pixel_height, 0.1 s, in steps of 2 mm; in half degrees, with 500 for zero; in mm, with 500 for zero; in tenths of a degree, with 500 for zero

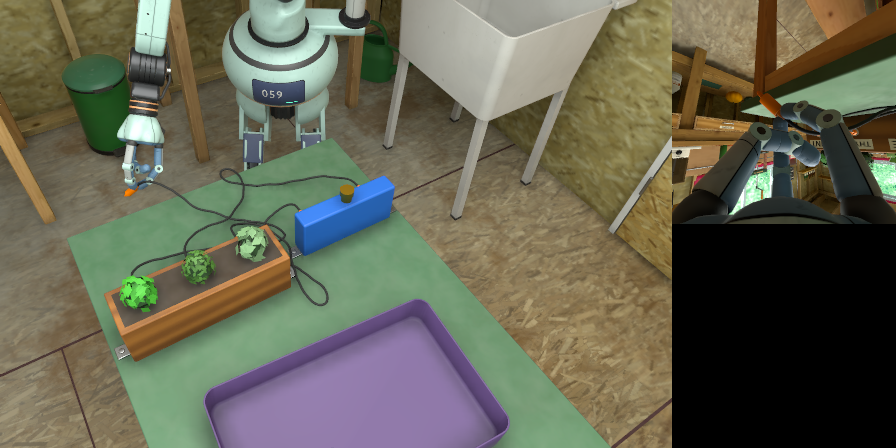R -398 877 833, -11 75 -66, 78 -34 -52, 15, tips 0 29 101, 8 -1 144, -9 0 144. Base. Camera 1723, 3 77 64, 100 -4 0

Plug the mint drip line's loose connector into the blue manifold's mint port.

R140180432498486511499t500500500i483499491m516498491 B500500500
